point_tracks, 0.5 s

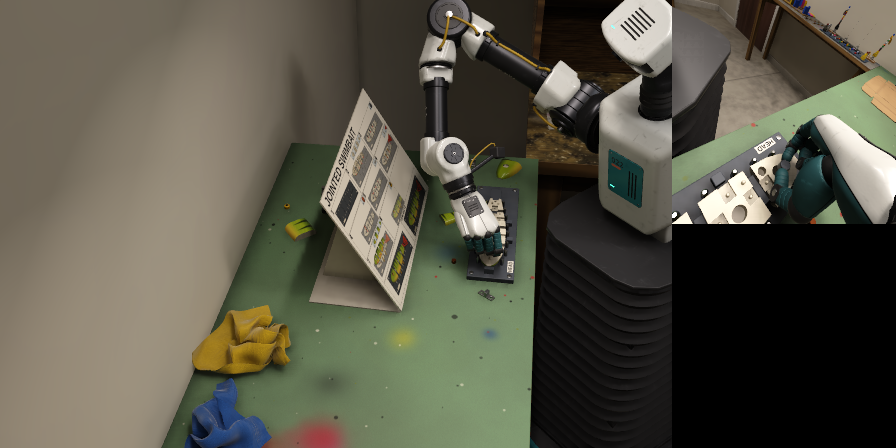R 326 57 1797, 27 75 60, 29 54 -79, 3, tips 18 33 106, 18 58 109, 7 44 67, -10 42 60, -22 40 55. Base. Camera 1226, -5 -78 -63
0: (480.6, 206.7, 1.725)
1: (487.7, 247.3, 1.806)
2: (492.4, 253.3, 1.788)
3: (0.018, 0.033, 0.106)
4: (0.018, 0.058, 0.109)
5: (0.007, 0.044, 0.067)
6: (-0.010, 0.042, 0.060)
7: (-0.022, 0.040, 0.055)
base: (0.000, 0.000, 0.000)

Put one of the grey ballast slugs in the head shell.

0: (481.2, 210.2, 1.730)
1: (488.5, 250.8, 1.810)
2: (492.6, 256.2, 1.794)
3: (0.018, 0.035, 0.105)
4: (0.019, 0.054, 0.107)
5: (0.007, 0.044, 0.068)
6: (-0.010, 0.041, 0.060)
7: (-0.021, 0.040, 0.055)
base: (0.000, 0.000, 0.001)
